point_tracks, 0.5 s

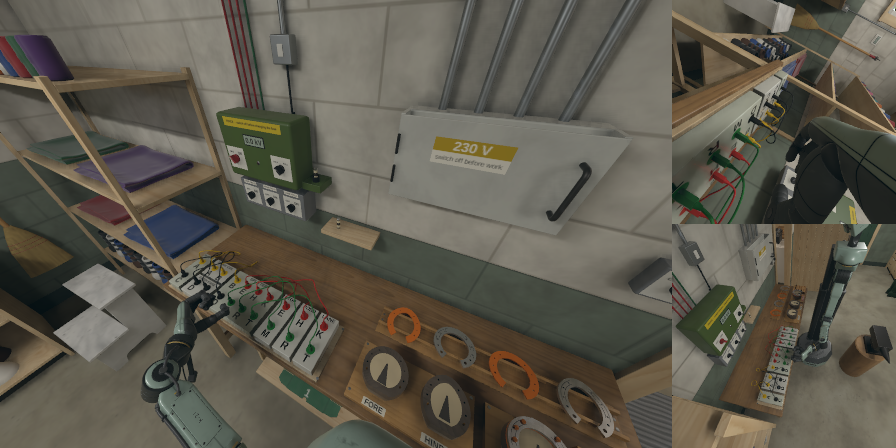R -391 256 761, 54 -37 76, -84 -33 43, 24, tips 22 27 129, 23 86 130, 8 52 89, -13 48 79. Base. Head -62 38. Camera 839, 0 -79 -62
0: (182.8, 323.4, 0.670)
1: (223.9, 301.3, 0.751)
2: (216.0, 295.2, 0.770)
3: (0.022, 0.027, 0.129)
4: (0.023, 0.086, 0.130)
5: (0.008, 0.052, 0.089)
6: (-0.013, 0.048, 0.079)
base: (0.000, 0.000, 0.000)
head: (-1.083, 0.664)

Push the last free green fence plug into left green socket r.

0: (154.4, 325.3, 0.617)
1: (202.1, 301.4, 0.698)
2: (194.1, 294.7, 0.717)
5: (0.008, 0.052, 0.090)
